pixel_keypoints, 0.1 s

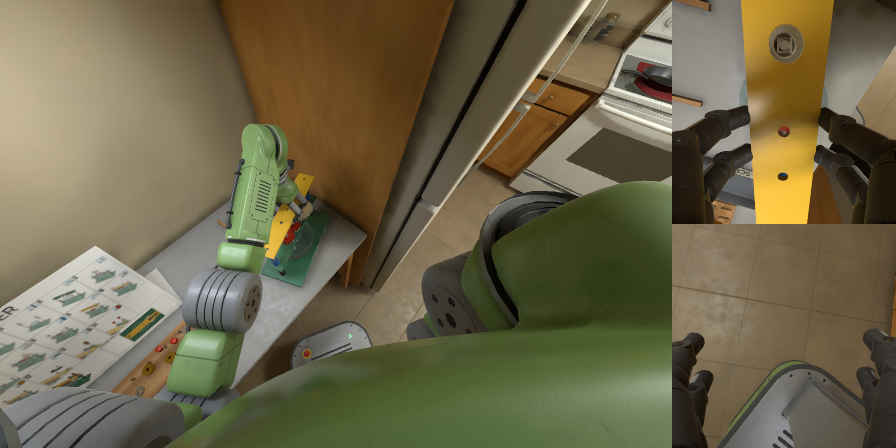R 313 692 865, 37 69 62, -49 71 -50, 126, tips 18 -74 147, 18 74 147, -18 74 147, -18 -74 147. L -149 -39 685, 0 50 87, 95 28 -16, 49, tips 18 32 146, 18 -33 146, -18 -33 146, -18 33 146. Base. Head -20 60. Camera 1661, 0 -50 -87

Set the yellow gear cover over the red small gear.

R575755500585735500573798500i500500500m500500500r500500500 L443447519459486518443479515t500470489i500542482m500541483r500460484 B500500500
